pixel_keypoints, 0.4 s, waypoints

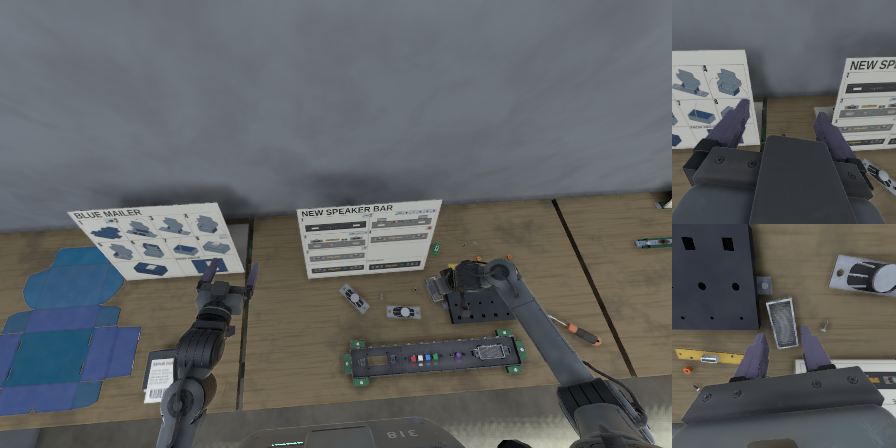R 371 227 864, 0 38 93, -96 24 -10, 46. L -266 113 638, 0 -65 76, 99 13 11, 94. Base. Head -4 68. Camera 945, 0 -38 -93

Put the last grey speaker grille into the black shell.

R611588555605591548589599548 L382624500 B500500500
